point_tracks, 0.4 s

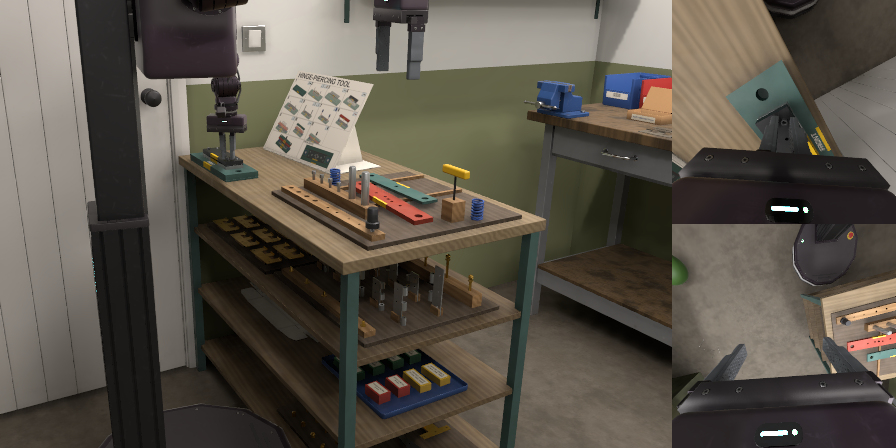R 102 -259 1134, -1 95 33, -34 -31 89, 110. L -323 -207 2052, -1 94 33, -100 -4 9, 15. Base. Camera 1361, 1 -95 -33
0: (399.5, -9.6, 1.095)
1: (413.8, 71.2, 1.077)
2: (380.5, 62.7, 1.192)
10: (225.5, 114.3, 2.012)
11: (221.6, 153.9, 2.053)
12: (232.9, 154.3, 2.050)
base: (0.000, 0.000, 0.000)

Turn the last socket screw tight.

10: (225.5, 114.4, 2.013)
11: (223.9, 154.2, 2.052)
12: (230.6, 154.3, 2.052)
